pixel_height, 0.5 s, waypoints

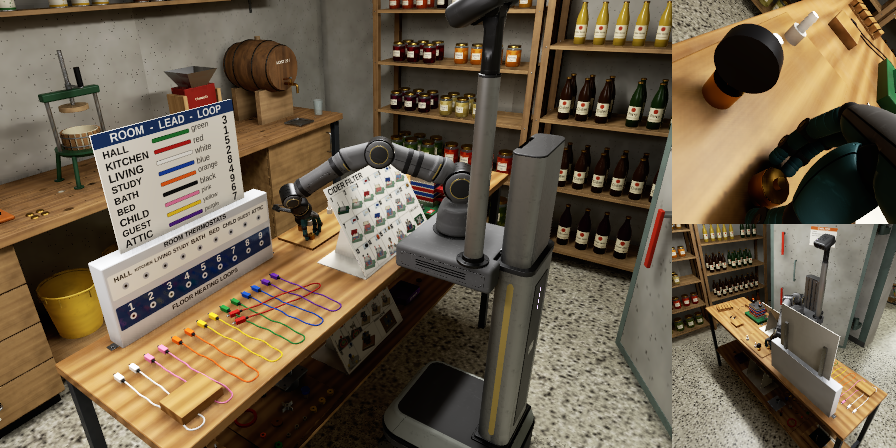R -118 799 1563, 0 100 0, 58 0 81, 35, tips 12 15 105, 20 63 106, 5 63 105. Base. Camera 823, -2 44 90, 100 4 0

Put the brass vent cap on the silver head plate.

R310234025500500500483t500508500i500489500m500491500 B500500500
